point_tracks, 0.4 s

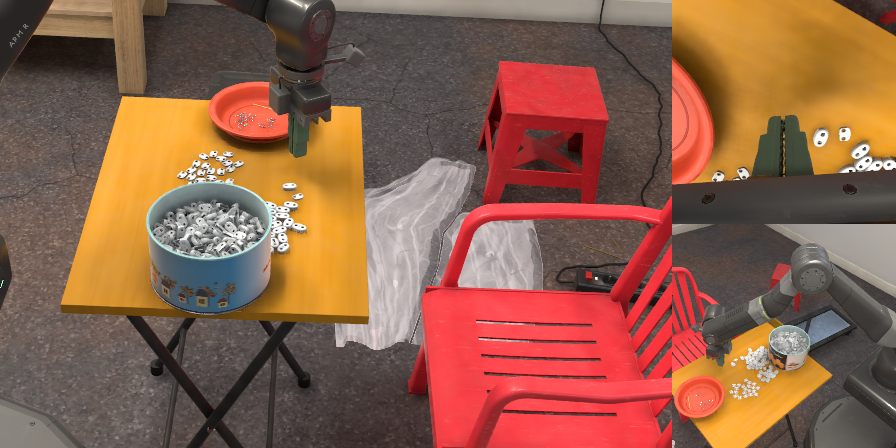R -59 -119 1630, -5 78 62, 51 56 -66, 2. Camera 969, 5 -78 -62
0: (299.5, 78.7, 1.556)
1: (293.6, 142.5, 1.637)
2: (300.4, 149.6, 1.623)

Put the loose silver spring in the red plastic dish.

0: (268.3, 50.3, 1.601)
1: (263.6, 113.1, 1.684)
2: (270.9, 120.8, 1.667)
